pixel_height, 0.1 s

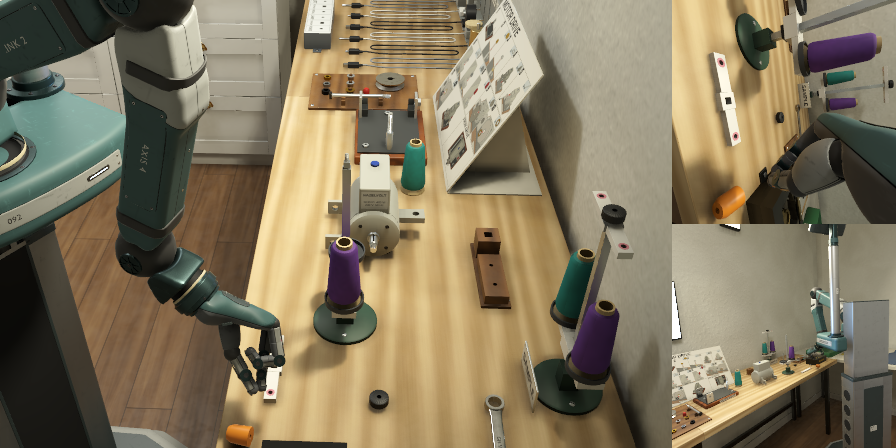R -105 769 671, 16 83 -54, 96 0 28, 0, tips 15 39 125, 17 51 125, 6 43 74. Base. Camera 848, 0 60 80, 100 0 0

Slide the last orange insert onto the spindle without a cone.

Rt500501499i501503500m500500499 B500500500
